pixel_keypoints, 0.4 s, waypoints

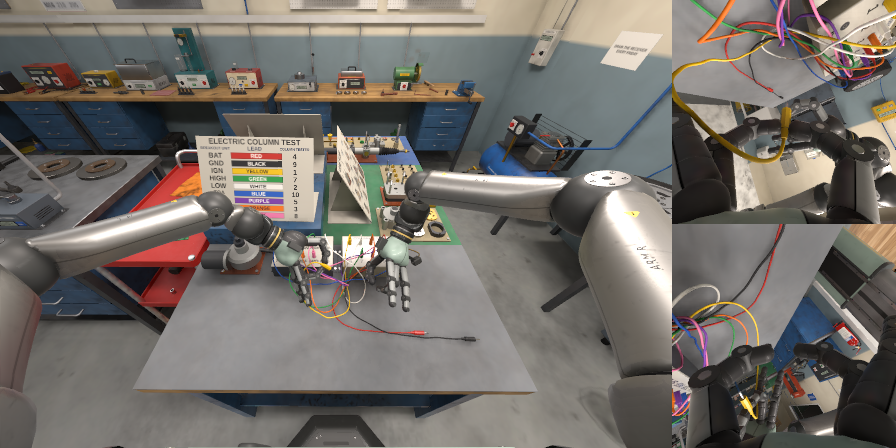R 103 172 602, -45 89 3, 37 22 -90, 19, tips 0 -19 129, 23 100 131, 0 17 130, -23 102 130. L -29 117 614, 78 51 37, 42 -85 31, 6, tips 0 14 129, 23 -103 129, 0 -10 131, -23 -101 130. Base. Head 0 44. Camera 685, 0 -72 -70

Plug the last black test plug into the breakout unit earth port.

R612571390588620458595633468t500500500i500501499m500500500r500500499 L449498552478529588477536585t500482488i500500500m500527478r500496496 B500500500 E499500
